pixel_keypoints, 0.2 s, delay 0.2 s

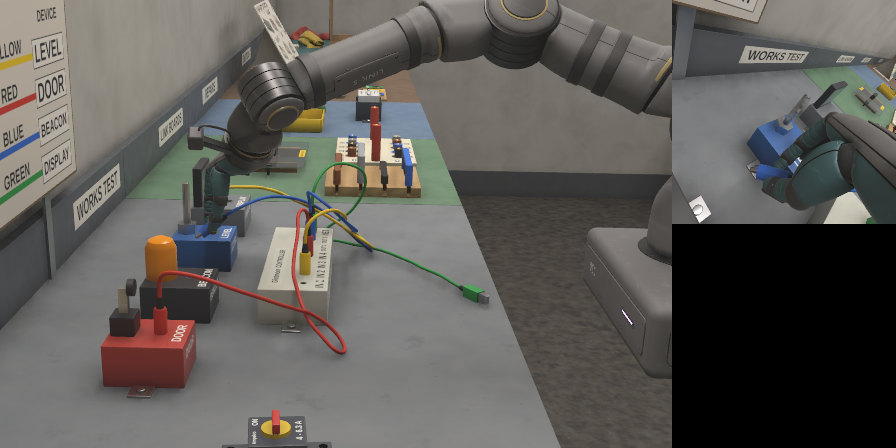R -163 -1 1161, -22 95 22, -32 -29 90, 2, tips 13 30 104, 13 51 105, 6 37 53. Base. Camera 1290, 1 -96 -29

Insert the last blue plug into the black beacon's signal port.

R370335465380474481372470474t501510497i501489497m500500501 B500500500
